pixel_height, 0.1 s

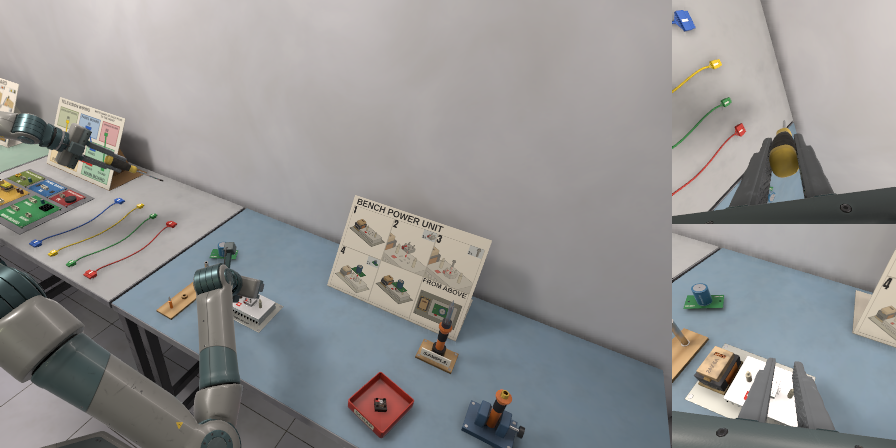R -185 841 873, 21 70 69, 96 -1 -28, 24. L -682 679 1255, 65 62 44, 41 -77 49, 29. Base. Camera 938, 3 58 82, 100 -5 0

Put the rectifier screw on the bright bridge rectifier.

R260284105498474501500 L118163260500500500490 B500500500
